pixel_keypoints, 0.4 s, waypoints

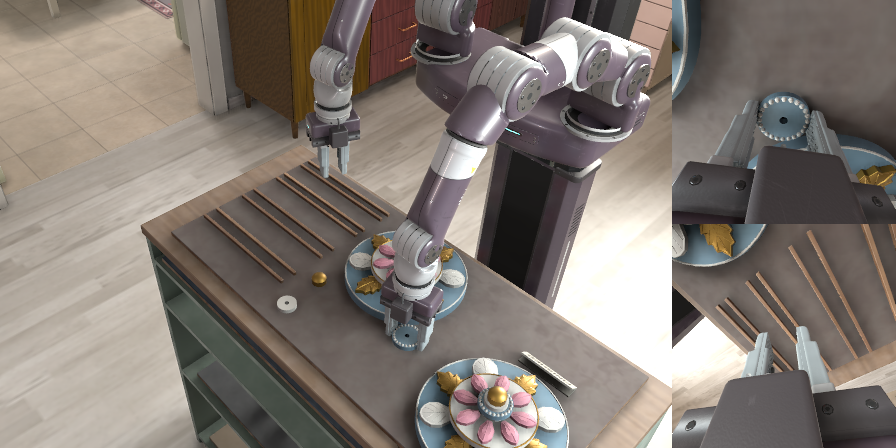R -5 -114 1342, 0 75 67, -95 20 -22, 27. L 128 197 1200, 0 75 66, -84 -37 41, 53. Base. Camera 1834, 0 -75 -66

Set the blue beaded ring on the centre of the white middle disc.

R496338500 L576577487554636487588660489 B500500500
